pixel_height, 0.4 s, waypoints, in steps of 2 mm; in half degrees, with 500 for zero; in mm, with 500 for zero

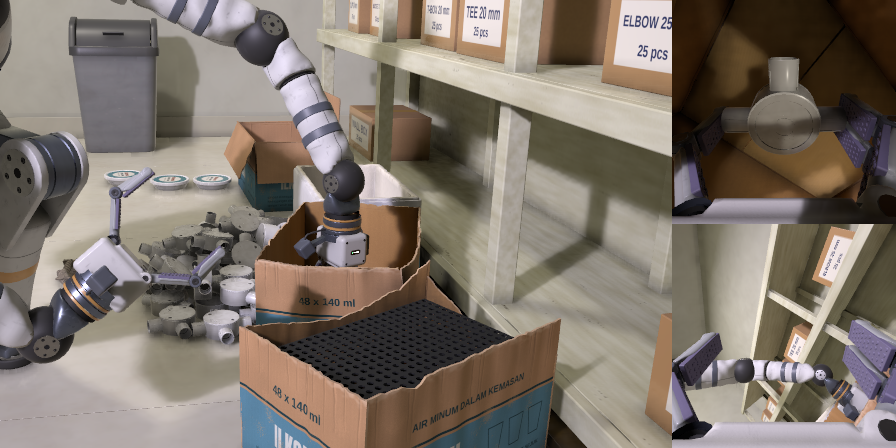R -180 258 892, 72 -62 30, 68 73 -12, 120. L 18 512 1167, -1 100 0, -54 0 84, 105. Camera 584, 1 29 96, 100 -2 0

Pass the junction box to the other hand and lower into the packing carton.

R187208163500500500500 L337337011500500499494
